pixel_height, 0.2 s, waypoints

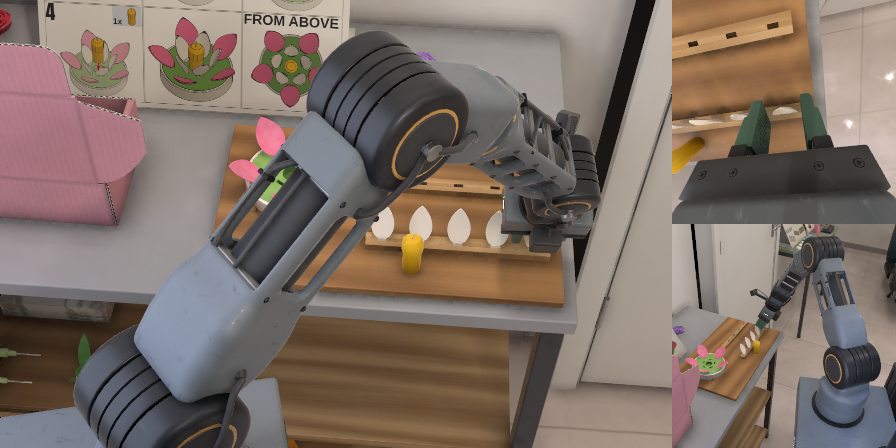R 236 1008 824, 3 92 40, 100 0 -9, 36. Camera 1069, 0 77 64, 100 0 0

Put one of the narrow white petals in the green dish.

R534232048500500500500
